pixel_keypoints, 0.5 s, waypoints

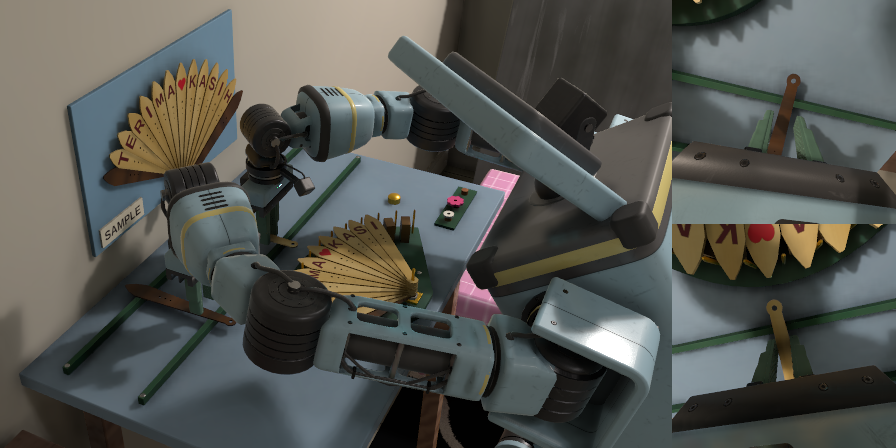R -121 17 1489, -3 82 57, -41 51 -75, 18. L -212 119 1327, -2 82 58, -42 52 -75, 30. Base. Camera 1700, 3 -82 -57

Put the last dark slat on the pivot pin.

R466397468472480467460492472 L361520500 B500500500
